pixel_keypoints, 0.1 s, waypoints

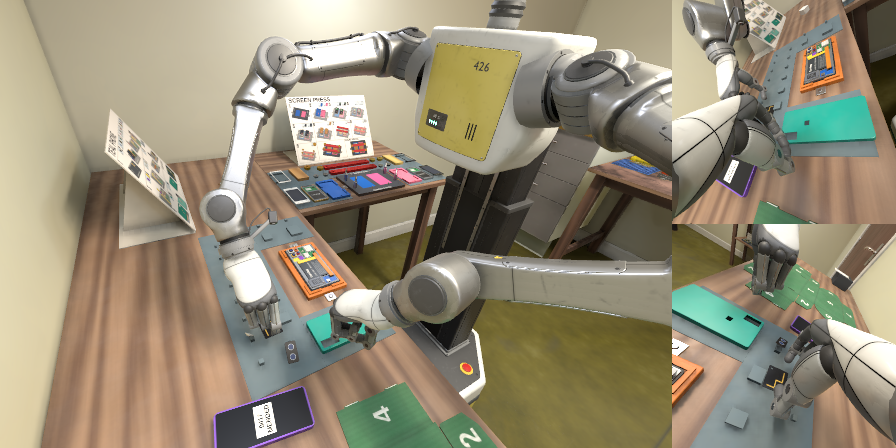R -134 189 616, 5 81 59, 46 50 -73, 23, tips 15 23 122, 17 78 124, 7 47 80, -11 43 71. L 33 210 560, -8 84 53, 86 33 -39, 0, tips 19 -45 122, 20 -58 123, 7 -48 73, -11 -45 65. Base. Camera 528, 7 -84 -54

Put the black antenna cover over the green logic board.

R423585516431632518438660511t501499500m500500499r500500500 Lt500498499i500502499m500500499r500500499 B500500500
